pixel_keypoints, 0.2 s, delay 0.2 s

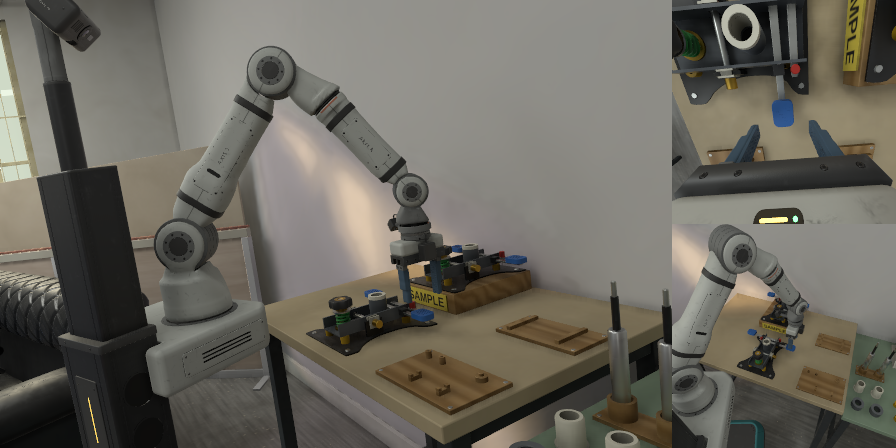R 188 148 1132, 14 98 14, 87 -19 46, 70. Base. Camera 417, -14 -98 -13

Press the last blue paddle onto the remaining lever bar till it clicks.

R580479477570569477603555478 B500500500
